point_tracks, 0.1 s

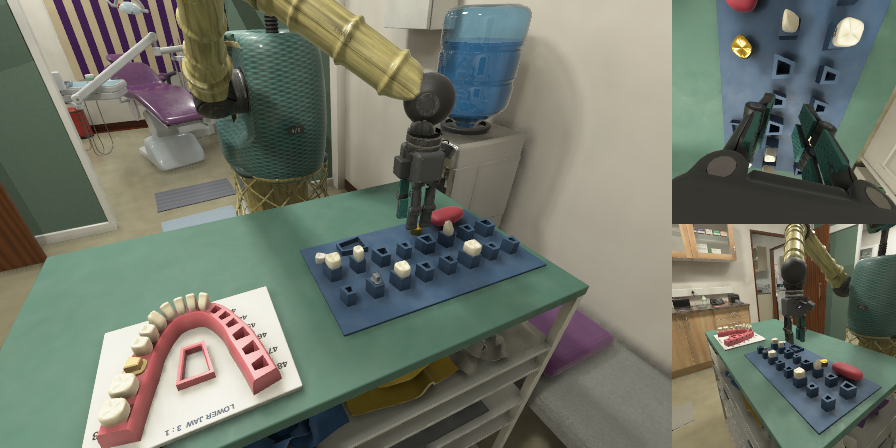R 163 -20 690, 1 84 54, 25 52 -82, 34. Base. Camera 478, -2 -84 -54
0: (419.8, 159.6, 0.626)
1: (406.8, 207.5, 0.712)
2: (418.4, 220.2, 0.668)
base: (0.000, 0.000, 0.000)

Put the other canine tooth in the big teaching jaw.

0: (441.4, 154.5, 0.647)
1: (426.4, 201.8, 0.733)
2: (440.1, 213.5, 0.689)
